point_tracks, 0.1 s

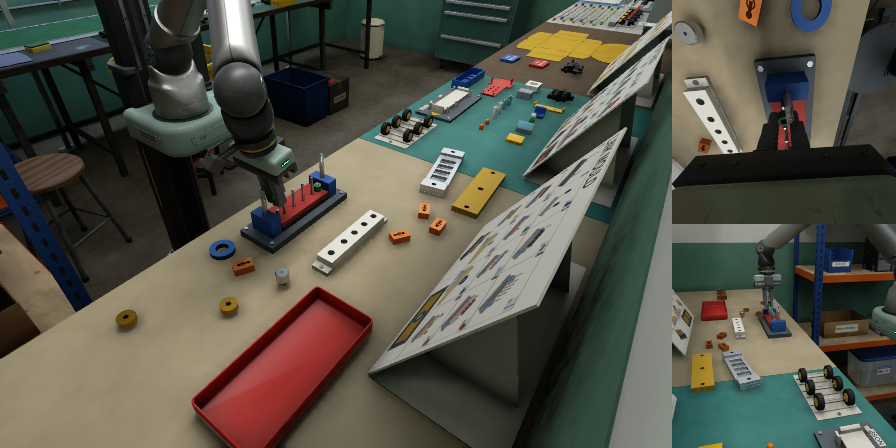R -114 -51 754, 13 66 74, -79 -39 48, 14. Camera 516, 0 -78 -63
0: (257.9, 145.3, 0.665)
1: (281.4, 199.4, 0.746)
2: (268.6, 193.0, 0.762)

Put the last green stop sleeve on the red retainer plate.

0: (258.1, 147.1, 0.667)
1: (278.9, 199.6, 0.751)
2: (271.4, 195.8, 0.761)
